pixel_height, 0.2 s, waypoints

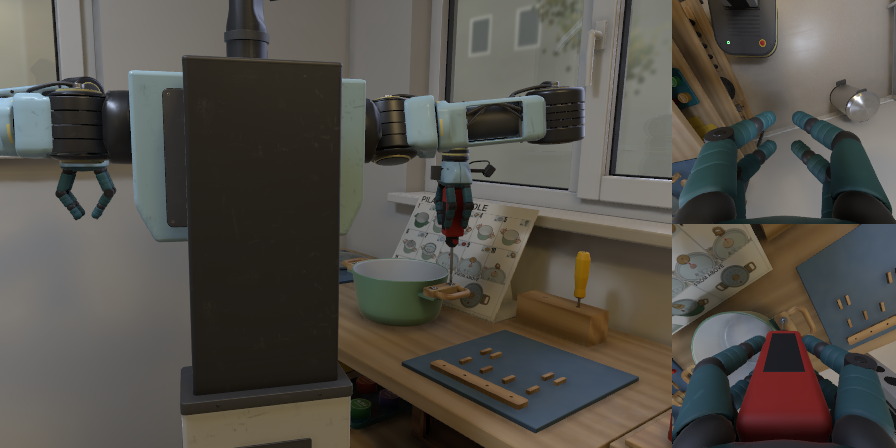R 264 190 1217, 0 100 0, 11 0 -99, 35, tips 19 -26 130, 19 26 130, -19 25 131, -19 -26 131. L -483 155 1061, 0 100 0, -96 0 -27, 16, tips 19 16 131, 19 -16 131, -19 -16 131, -19 16 131. Base. Camera 446, 0 16 99, 100 -1 0

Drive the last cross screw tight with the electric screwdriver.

R451221254500500500485t500523492i502465484m502467485r502535483 L087210291500500500499t500500500i500500500m500500500r500500500 B500500500
